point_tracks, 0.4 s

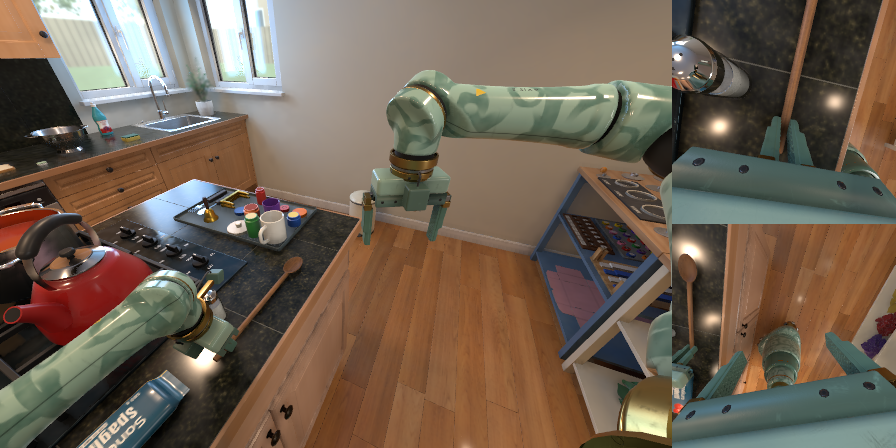R 115 20 451, 0 83 56, 100 -5 7, 110. L -227 247 517, 11 64 76, 91 24 -34, 11. Base. Head -25 34. Camera 511, 0 -82 -57
0: (409.6, 171.6, 0.383)
1: (363.2, 235.9, 0.447)
2: (433.3, 232.0, 0.456)
10: (194.3, 322.3, 0.426)
11: (231.3, 345.1, 0.512)
12: (220.0, 339.2, 0.522)
base: (0.000, 0.000, 0.000)
head: (-0.441, 0.602)

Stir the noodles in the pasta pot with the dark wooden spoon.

0: (409.4, 171.6, 0.384)
1: (363.0, 235.9, 0.447)
2: (433.2, 232.0, 0.456)
10: (194.4, 322.8, 0.427)
11: (229.3, 344.6, 0.514)
12: (222.0, 340.7, 0.521)
